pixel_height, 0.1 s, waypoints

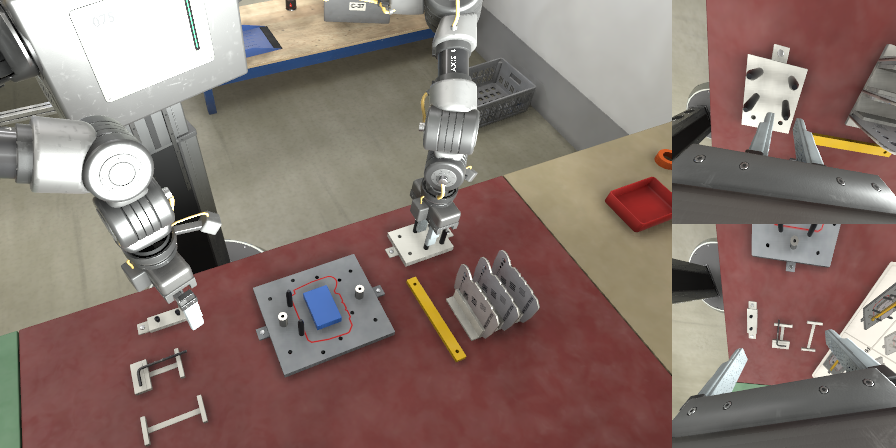R -239 681 387, -1 100 0, 68 0 -73, 110. L 208 838 630, -1 100 0, 39 0 -92, 28. Camera 911, 2 79 61, 100 -2 0

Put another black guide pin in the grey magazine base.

R173294230 L426241037501501499500
